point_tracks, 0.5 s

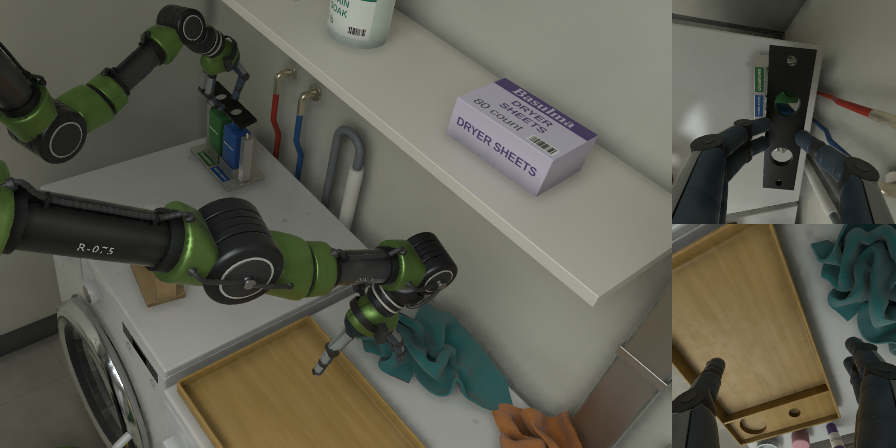R 40 233 1172, -16 73 67, 92 -14 36, 126, tips 0 -75 146, 12 74 147, -12 74 147. L -249 -289 1557, 2 64 77, 80 -47 37, 27, tips 0 21 144, 12 -23 146, -12 -23 146. Base. Camera 1086, 15 -73 -67
0: (371.6, 313.5, 1.092)
1: (318.9, 366.8, 1.145)
2: (395.8, 349.2, 1.198)
3: (0.000, -0.075, 0.146)
4: (0.012, 0.074, 0.147)
5: (-0.012, 0.074, 0.147)
10: (218.4, 53.7, 1.464)
11: (235.0, 93.1, 1.565)
12: (217.6, 101.2, 1.548)
13: (0.000, 0.021, 0.144)
14: (0.012, -0.023, 0.146)
15: (-0.012, -0.023, 0.146)
base: (0.000, 0.000, 0.000)

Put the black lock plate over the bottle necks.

0: (371.6, 313.6, 1.091)
1: (318.9, 366.9, 1.145)
2: (395.8, 349.3, 1.198)
10: (219.7, 57.3, 1.489)
11: (233.3, 96.8, 1.587)
12: (221.7, 102.4, 1.576)
13: (0.000, 0.006, 0.138)
14: (0.012, -0.010, 0.142)
15: (-0.012, -0.010, 0.142)
